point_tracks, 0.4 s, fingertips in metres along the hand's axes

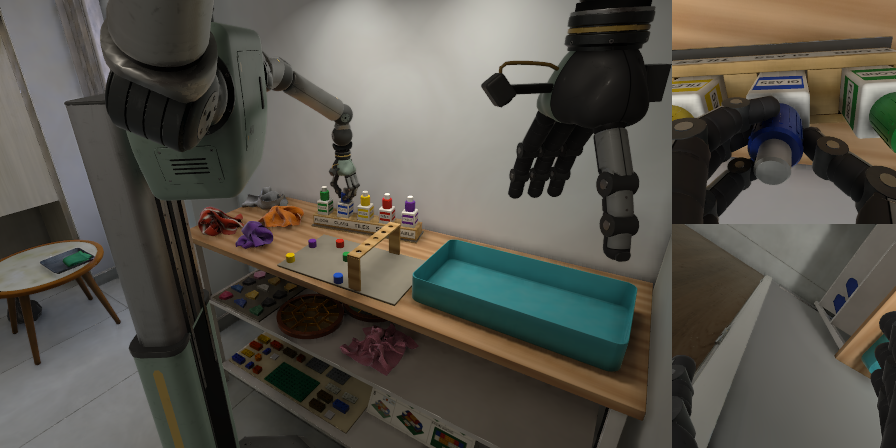R 234 -16 399, 5 91 41, 0 -41 91, 126, tips 0 -75 145, 23 74 147, 0 74 147, -23 74 147. L 34 -114 1565, 5 91 40, -83 -19 53, 29, tips 0 19 144, 23 -12 144, 0 -27 147, -23 -11 143. Base. Camera 670, -5 -91 -41
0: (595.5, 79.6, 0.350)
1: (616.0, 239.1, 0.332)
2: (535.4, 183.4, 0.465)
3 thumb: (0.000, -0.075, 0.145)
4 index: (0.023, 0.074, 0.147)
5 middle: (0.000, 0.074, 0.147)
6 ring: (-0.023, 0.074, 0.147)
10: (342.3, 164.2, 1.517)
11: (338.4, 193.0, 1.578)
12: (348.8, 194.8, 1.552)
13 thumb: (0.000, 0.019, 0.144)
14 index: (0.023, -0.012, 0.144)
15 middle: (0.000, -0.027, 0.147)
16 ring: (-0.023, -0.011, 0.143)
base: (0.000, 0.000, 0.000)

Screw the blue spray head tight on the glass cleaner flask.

0: (595.3, 79.6, 0.350)
1: (615.9, 239.1, 0.332)
2: (535.4, 183.3, 0.465)
10: (342.4, 164.3, 1.519)
11: (342.9, 192.6, 1.582)
12: (344.3, 195.4, 1.551)
13 thumb: (0.000, -0.002, 0.135)
14 index: (0.023, -0.007, 0.143)
15 middle: (0.000, 0.000, 0.138)
16 ring: (-0.023, -0.006, 0.141)
